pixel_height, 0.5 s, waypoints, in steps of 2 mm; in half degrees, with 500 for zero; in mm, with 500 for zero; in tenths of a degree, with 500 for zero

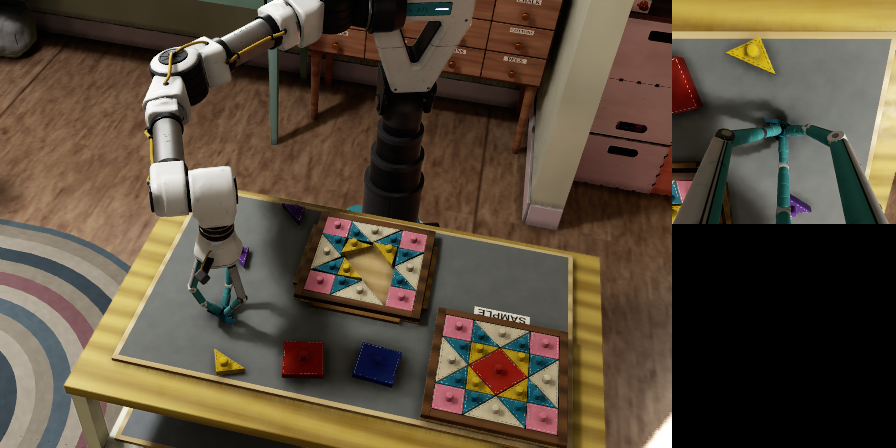R -160 1140 957, 0 100 0, -74 0 68, 7, tips 0 -11 200, 8 5 200, -9 4 200. Base. Camera 1992, 3 69 72, 100 -5 0

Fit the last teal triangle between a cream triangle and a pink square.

R230294441500506500501t500515494i481488491m520490491 B500500500
